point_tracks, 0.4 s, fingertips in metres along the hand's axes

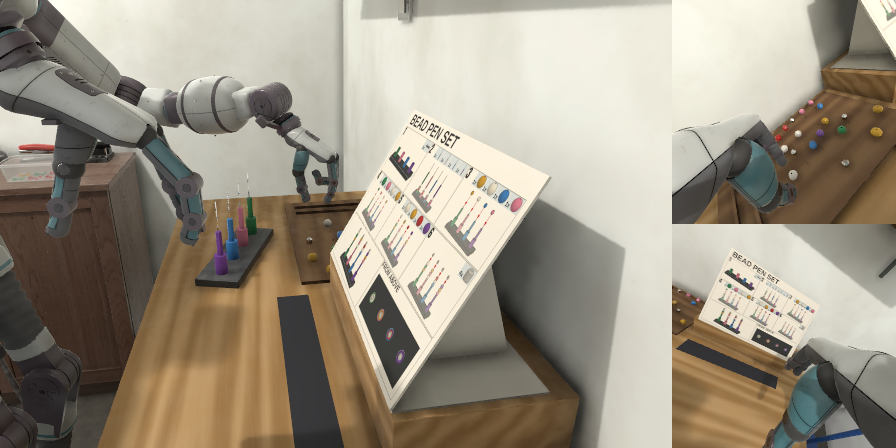R -224 -2 536, 0 93 36, 100 0 -1, 119, tips 21 -14 152, 30 130 154, 6 130 155. L -47 -71 1247, -1 96 29, -99 -5 11, 17, tips 21 -32 154, 23 -84 155, 8 -54 93. Base. Camera 482, -1 -93 -37
0: (105.2, 106.5, 0.492)
1: (59.2, 221.1, 0.537)
2: (189.4, 221.4, 0.535)
3 thumb: (0.021, -0.014, 0.152)
4 index: (0.030, 0.130, 0.154)
5 middle: (0.006, 0.130, 0.155)
10: (316.2, 145.7, 1.212)
11: (308.6, 194.1, 1.249)
12: (323.6, 194.6, 1.245)
13 thumb: (0.021, -0.032, 0.154)
14 index: (0.023, -0.084, 0.155)
15 middle: (0.008, -0.054, 0.093)
base: (0.000, 0.000, 0.000)

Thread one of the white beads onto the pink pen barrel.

0: (104.3, 106.4, 0.492)
1: (58.6, 221.1, 0.537)
2: (188.8, 221.2, 0.535)
10: (326.4, 159.2, 1.215)
11: (319.7, 205.7, 1.262)
12: (334.4, 206.6, 1.256)
13 thumb: (0.021, -0.031, 0.154)
